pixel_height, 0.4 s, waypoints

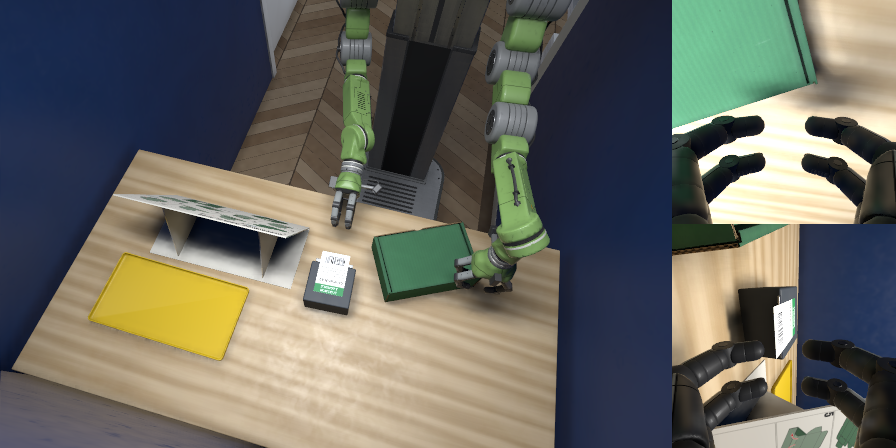R 29 993 466, -19 31 -93, -6 -95 -30, 30, tips 19 -23 131, 18 23 131, -18 23 131, -18 -23 130. L 359 963 306, -5 100 -6, 98 4 -17, 32, tips 19 24 131, 18 -24 131, -18 -24 130, -18 24 131. Base. Camera 1101, 2 90 43, 100 -2 0

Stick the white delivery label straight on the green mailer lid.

R336253076500501500501t500500500i500500500m500500500r500500500 L475282138500500500499t500500500i500500501m500499500r500501500 B500500500
